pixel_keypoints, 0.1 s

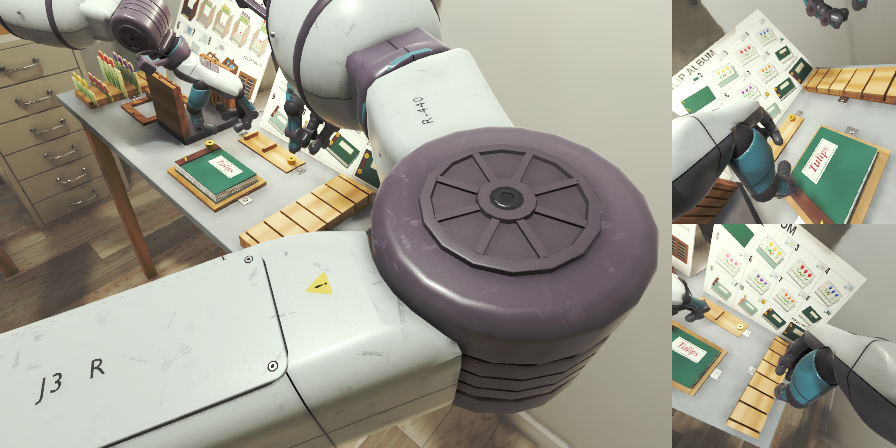R -54 -140 699, -29 83 47, 63 -20 75, 14, tips 21 40 153, 34 75 154, 10 75 155. L -239 -200 899, -5 73 69, -96 16 -24, 17, tips 24 -32 133, 26 -85 136, 9 -55 92. Base. Camera 578, 6 -72 -69

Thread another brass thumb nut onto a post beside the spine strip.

R488269501462376504473375498t500500500i500500500m500500500 L408288509403368507423364509t500499500i499500500m500500500 B500500500
